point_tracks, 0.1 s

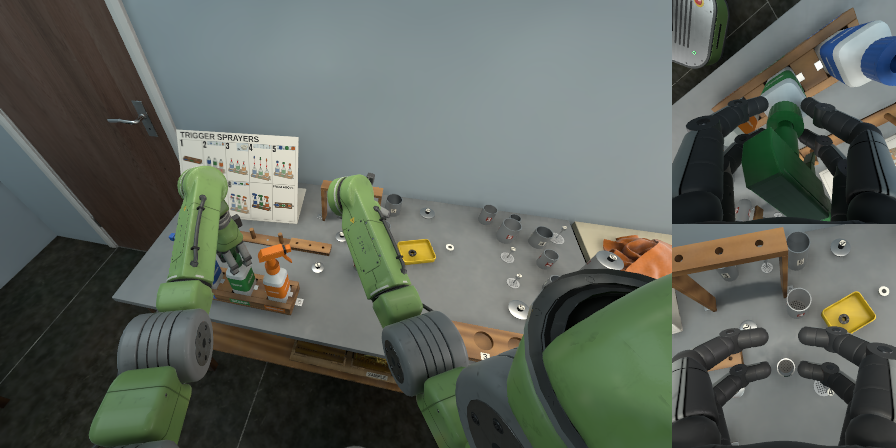R 84 -17 855, 21 15 97, 93 28 -25, 25, tips 18 -21 131, 18 20 131, -18 21 131, -18 -21 131. L -264 94 798, 0 67 75, -68 -54 49, 30, tips 18 23 147, 18 -23 146, -18 -23 147, -18 23 147. Base. Head -22 48. Camera 824, 0 -67 -74
0: (359.1, 208.3, 0.739)
1: (357.4, 214.6, 0.860)
2: (372.7, 219.0, 0.849)
3: (0.018, -0.021, 0.131)
4: (0.018, 0.020, 0.131)
5: (-0.018, 0.021, 0.131)
6: (-0.018, -0.021, 0.131)
10: (220.4, 228.8, 0.708)
11: (228.3, 253.3, 0.810)
12: (238.5, 264.9, 0.786)
13: (0.018, 0.023, 0.147)
14: (0.018, -0.023, 0.146)
15: (-0.018, -0.023, 0.147)
16: (-0.018, 0.023, 0.147)
base: (0.000, 0.000, 0.000)
head: (-0.382, 0.835)

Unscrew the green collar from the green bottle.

0: (359.1, 208.2, 0.739)
1: (357.4, 214.6, 0.861)
2: (372.7, 219.0, 0.849)
4: (0.018, 0.020, 0.130)
6: (-0.018, -0.020, 0.131)
10: (220.5, 228.7, 0.709)
11: (228.9, 254.0, 0.809)
12: (237.9, 264.0, 0.788)
13: (0.018, 0.017, 0.147)
14: (0.018, -0.019, 0.146)
15: (-0.018, -0.018, 0.147)
16: (-0.018, 0.018, 0.147)
